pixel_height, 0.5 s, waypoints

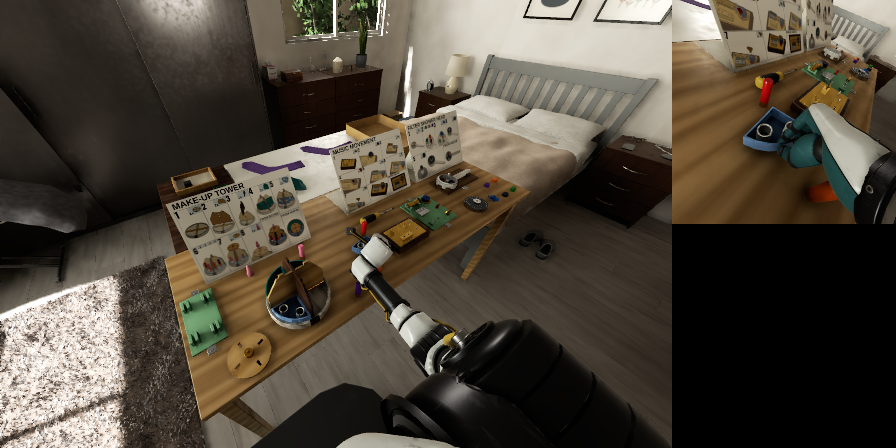R 121 711 603, -24 94 26, 56 -8 82, 0, tips 12 42 123, 17 52 125, 7 44 69, -10 40 62, -21 40 55. Base. Head -34 43. Camera 741, 0 68 73, 100 0 0

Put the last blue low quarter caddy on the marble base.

R367246057t509532483i507468480m500500495r500501496l500501497 B500500500
